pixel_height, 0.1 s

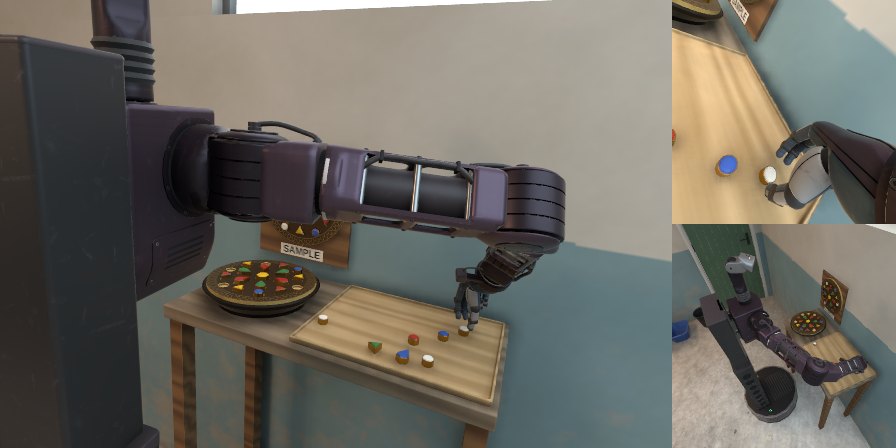R 294 382 770, 0 100 0, -6 0 100, 32, tips 12 17 104, 20 62 105, 5 61 105, -8 34 55, -17 33 50. Base. Camera 422, 2 25 97, 100 -7 0

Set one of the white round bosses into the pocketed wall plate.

R465320036t500501500i500500500m500499500r500499499l500500500 B500500500
